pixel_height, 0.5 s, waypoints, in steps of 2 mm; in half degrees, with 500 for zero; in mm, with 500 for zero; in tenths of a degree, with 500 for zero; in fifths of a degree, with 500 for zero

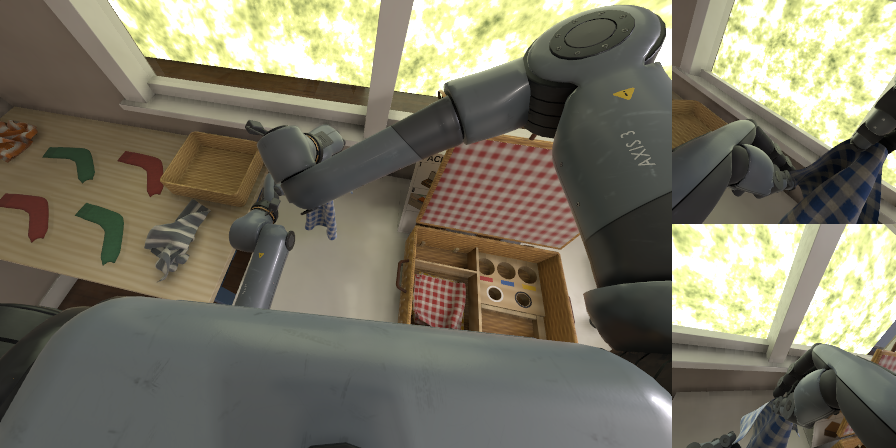R -40 460 420, -12 94 31, 69 -15 71, 0, tips 18 41 123, 24 55 125, 6 51 124, -13 41 63. L -97 553 421, 73 41 54, 56 10 -83, 0, tips 17 -40 125, 24 -53 126, 6 -50 125, -14 -43 56. Base. Head 6 63. Camera 1600, 0 89 46, 100 0 0

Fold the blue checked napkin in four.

R322155571499490501500t499503499i500497499m500499499r500500500 L291171537492511516500t506461480i498523490m500517489r500500500 B500500500 E496499
